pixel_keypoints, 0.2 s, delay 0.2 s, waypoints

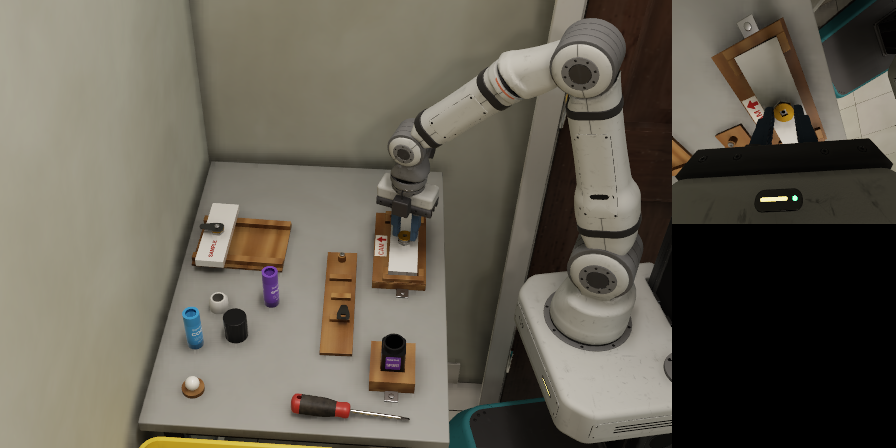R 138 15 1739, 1 73 68, 92 26 -29, 26. Camera 1262, 0 -73 -68

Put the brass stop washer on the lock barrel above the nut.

R571444501563509499573513504
